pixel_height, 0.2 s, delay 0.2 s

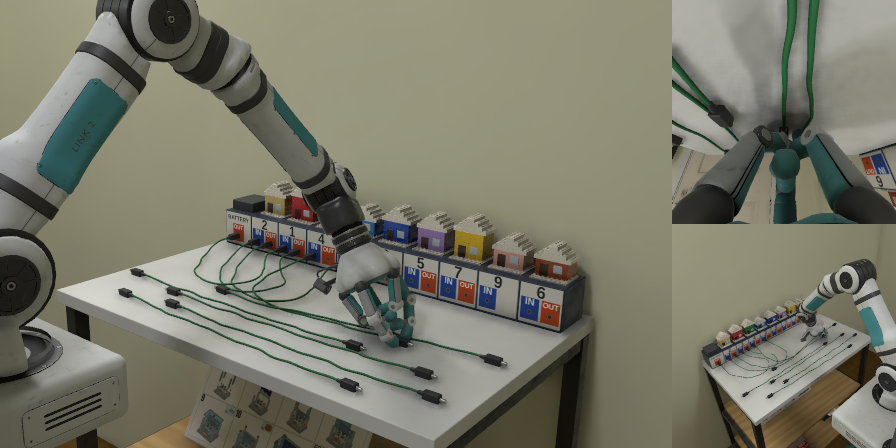R 100 492 1134, 42 85 -32, 90 -43 5, 22, tips 0 14 125, -14 9 108, 11 15 146, 15 -19 82, -17 -5 147. Base. Camera 504, 0 27 96, 100 -2 0

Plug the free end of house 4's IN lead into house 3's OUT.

R394335012500500500496t500514475i493498485m487482486r497502511l522506486 B500500500
